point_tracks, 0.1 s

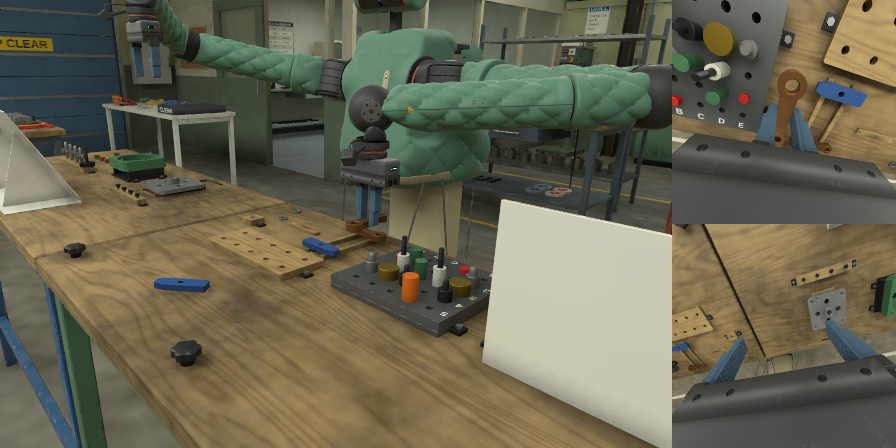R -487 -392 1259, -1 95 31, -64 -24 73, 110. L 63 -12 957, -2 95 31, -72 -22 65, 20. Base. Camera 382, 1 -95 -31
0: (141.3, 21.4, 1.222)
1: (156.0, 71.9, 1.212)
2: (137.8, 71.0, 1.306)
10: (369.4, 156.4, 0.921)
11: (359.3, 214.9, 0.970)
12: (374.7, 219.2, 0.944)
base: (0.000, 0.000, 0.000)

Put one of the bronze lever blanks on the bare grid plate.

0: (141.4, 21.4, 1.222)
1: (156.1, 71.9, 1.212)
2: (137.8, 71.0, 1.307)
10: (371.5, 155.6, 0.907)
11: (365.8, 216.0, 0.951)
12: (372.5, 218.5, 0.936)
